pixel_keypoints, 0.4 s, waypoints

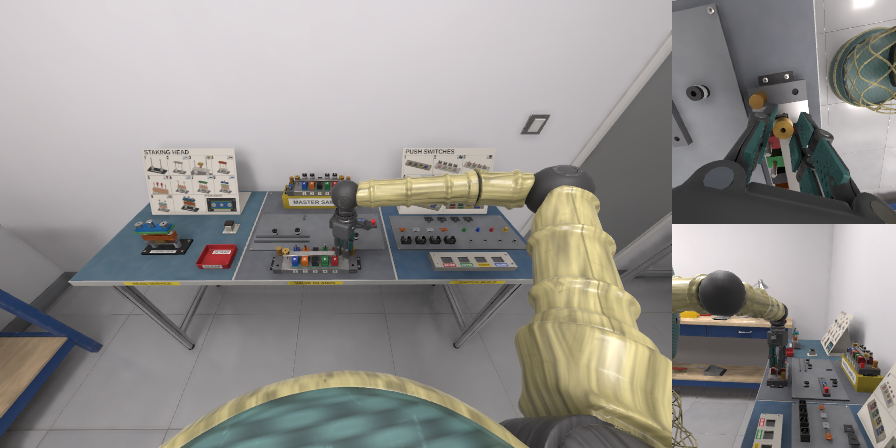R 29 88 794, 0 74 67, -43 61 -67, 28. Head -10 42. Camera 679, 0 -74 -67

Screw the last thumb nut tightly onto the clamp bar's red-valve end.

R508498499509531493504539507
